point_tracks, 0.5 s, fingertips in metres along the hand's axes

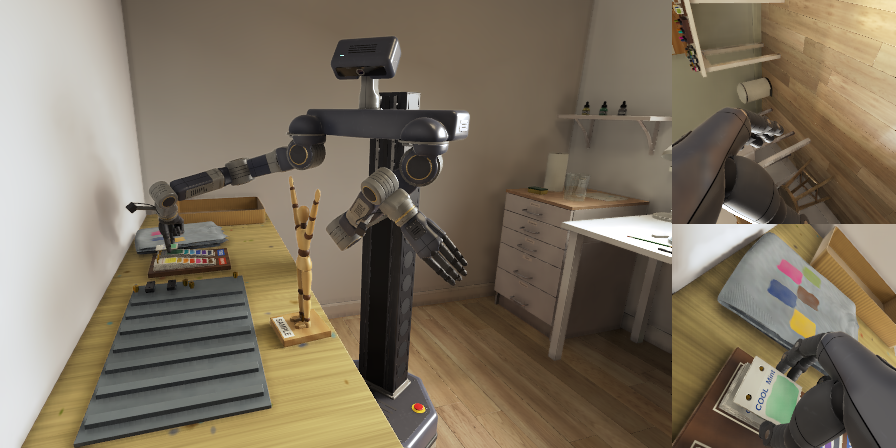R -589 76 1436, 2 96 30, -31 -28 91, 52, tips 15 14 124, 24 80 125, 6 80 125, -10 41 62, -21 40 55. L 251 94 960, 66 54 52, -21 -53 82, 96, tips 15 12 123, 21 -106 124, 4 -106 125, -13 -107 122, -28 -104 102. Base. Camera 533, 1 -96 -27
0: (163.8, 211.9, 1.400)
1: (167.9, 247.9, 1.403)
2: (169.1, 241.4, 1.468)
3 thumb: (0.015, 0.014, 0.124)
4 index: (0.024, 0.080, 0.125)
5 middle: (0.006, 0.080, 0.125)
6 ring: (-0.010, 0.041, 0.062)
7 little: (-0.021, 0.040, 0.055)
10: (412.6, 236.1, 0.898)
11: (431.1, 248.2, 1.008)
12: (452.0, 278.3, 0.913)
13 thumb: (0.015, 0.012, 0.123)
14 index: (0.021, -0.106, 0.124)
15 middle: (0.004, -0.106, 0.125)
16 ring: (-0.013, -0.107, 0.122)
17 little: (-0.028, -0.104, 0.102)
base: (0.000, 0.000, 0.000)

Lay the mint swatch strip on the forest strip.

0: (163.8, 213.2, 1.402)
1: (168.0, 248.4, 1.412)
2: (169.0, 243.1, 1.463)
3 thumb: (0.015, 0.017, 0.124)
4 index: (0.024, 0.079, 0.125)
5 middle: (0.006, 0.079, 0.125)
6 ring: (-0.010, 0.041, 0.061)
10: (412.6, 236.0, 0.898)
11: (431.2, 248.1, 1.008)
12: (452.0, 278.3, 0.913)
